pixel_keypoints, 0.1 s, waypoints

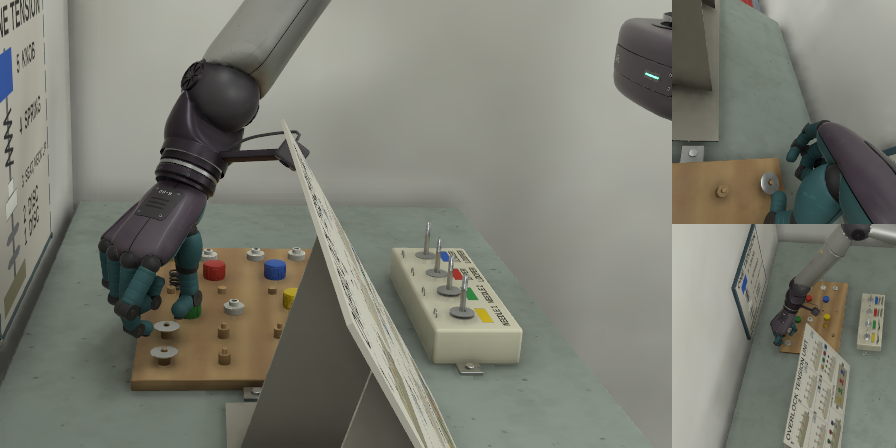R -165 100 935, -5 95 30, -47 24 -85, 21, tips 17 21 106, 17 72 107, 7 44 74, -10 40 66, -22 39 59. Base. Camera 423, 5 -95 -30

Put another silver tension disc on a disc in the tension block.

R326499504340665506310691502t500500501i500500501m500500499r500500500l500500500 B500500500
